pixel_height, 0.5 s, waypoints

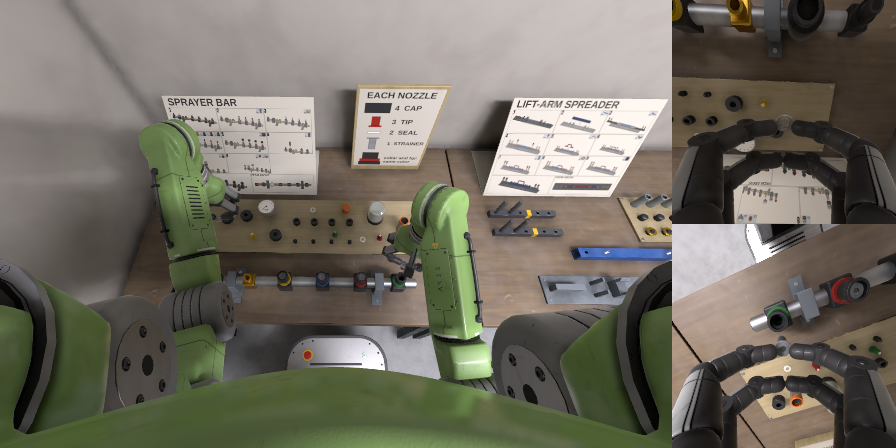R 173 666 243, -1 100 1, -93 -1 36, 10, tips 18 -13 131, 18 13 131, -18 9 128, -18 -7 128. L -299 643 360, 0 100 0, -100 0 0, 12, tips 18 14 131, 18 -14 131, -18 -8 128, -18 7 128. Base. Head 0 63. Camera 802, 0 89 45, 100 0 0

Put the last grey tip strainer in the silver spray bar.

R407259136499500499490t500504498i500494497m500500500r500500500 L220211159500500500488t500496498i500505498m500500500r500500500 B500500500
